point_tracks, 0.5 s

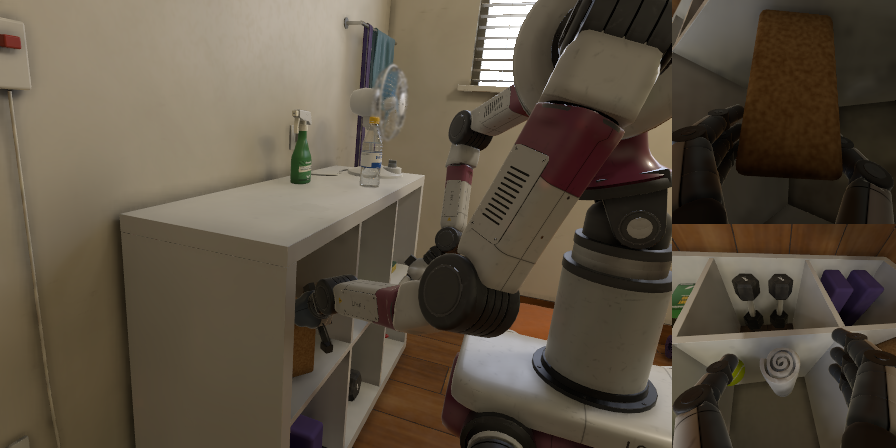R 177 221 1263, -61 74 28, -26 14 -95, 107, tips 0 -64 145, 23 62 147, 0 61 147, -23 61 147. L -97 226 1018, -44 39 81, -86 8 -50, 90, tips 0 56 145, 23 -51 146, 0 -52 147, -23 -52 147. Camera 997, 6 -97 -25
0: (423.1, 269.4, 1.230)
1: (398.3, 292.1, 1.324)
2: (392.8, 305.7, 1.202)
3: (0.000, -0.064, 0.145)
4: (0.023, 0.062, 0.147)
5: (0.000, 0.061, 0.147)
6: (-0.023, 0.061, 0.147)
10: (314.1, 307.1, 0.920)
11: (272.1, 323.6, 0.990)
12: (314.6, 314.7, 1.045)
13: (0.000, 0.056, 0.145)
14: (0.023, -0.051, 0.146)
15: (0.000, -0.052, 0.147)
16: (-0.023, -0.052, 0.147)

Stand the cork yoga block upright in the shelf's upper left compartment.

0: (423.1, 269.3, 1.230)
1: (398.3, 292.0, 1.325)
2: (392.8, 305.7, 1.202)
5: (0.000, 0.062, 0.147)
6: (-0.023, 0.062, 0.146)
10: (326.5, 313.2, 0.874)
11: (279.6, 331.0, 0.943)
12: (330.9, 318.2, 1.004)
13: (0.000, 0.064, 0.145)
14: (0.023, -0.061, 0.146)
15: (0.000, -0.062, 0.147)
16: (-0.023, -0.062, 0.147)
